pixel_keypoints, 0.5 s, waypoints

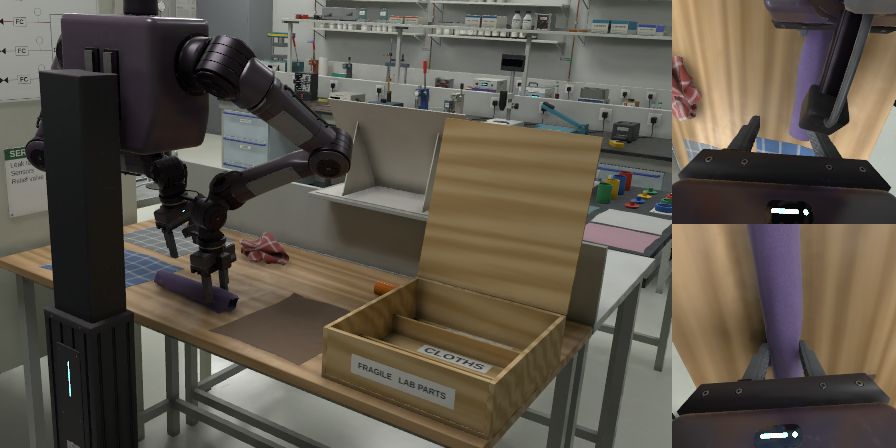R -293 171 1759, 3 93 37, 58 -31 75, 42. L -385 57 1831, 10 88 46, -58 43 -69, 68. Base. Camera 1544, 4 -96 -28

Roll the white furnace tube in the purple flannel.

R365548484372615501386594494 L353451517343524506368510510 B500500500
